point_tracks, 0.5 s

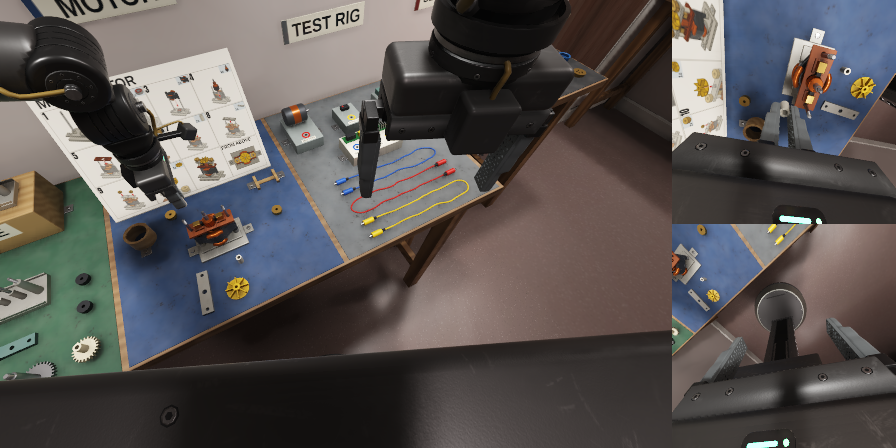R 90 -44 283, 0 53 85, 100 -6 4, 110. L -331 -52 597, 0 52 85, 46 76 -46, 12. Base. Camera 622, 0 -53 -85
0: (477.2, 54.7, 0.181)
1: (360.8, 182.3, 0.281)
2: (489.9, 175.6, 0.286)
10: (144.1, 157.1, 0.494)
11: (178.4, 203.8, 0.589)
12: (175.2, 192.8, 0.604)
base: (0.000, 0.000, 0.000)

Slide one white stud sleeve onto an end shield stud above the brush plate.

0: (477.5, 54.9, 0.181)
1: (361.0, 182.2, 0.281)
2: (490.0, 175.5, 0.286)
10: (137.8, 169.9, 0.464)
11: (174.7, 216.8, 0.559)
12: (171.8, 206.0, 0.573)
